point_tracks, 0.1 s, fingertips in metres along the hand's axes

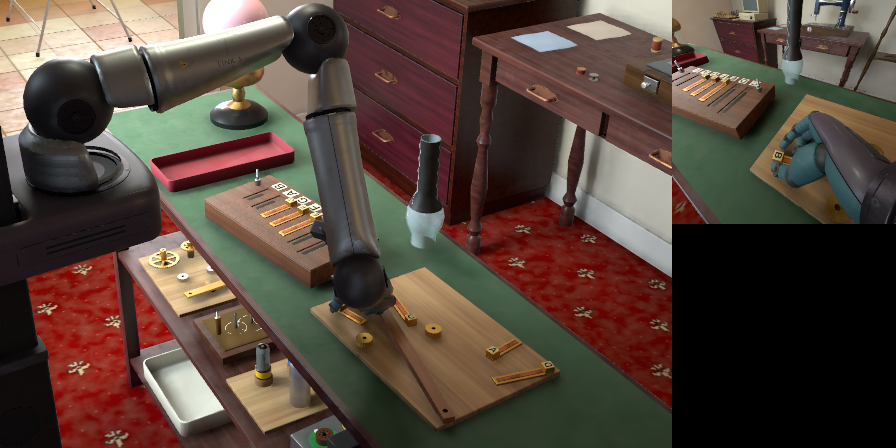R 13 128 1572, -44 48 76, 69 -36 63, 11, tips 15 28 124, 16 65 126, 7 44 74, -10 40 66, -22 39 59. Base. Camera 940, 2 -86 -51
0: (377.2, 268.2, 1.481)
1: (336.2, 304.8, 1.562)
2: (349.1, 297.1, 1.582)
3 thumb: (0.015, 0.028, 0.124)
4 index: (0.016, 0.065, 0.126)
5 middle: (0.007, 0.044, 0.074)
6 ring: (-0.010, 0.040, 0.066)
7 little: (-0.022, 0.039, 0.059)
base: (0.000, 0.000, 0.000)

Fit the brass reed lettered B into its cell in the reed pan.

0: (376.8, 269.6, 1.483)
1: (336.0, 306.3, 1.564)
2: (349.0, 298.5, 1.583)
4 index: (0.016, 0.065, 0.125)
6 ring: (-0.010, 0.040, 0.065)
7 little: (-0.021, 0.039, 0.059)
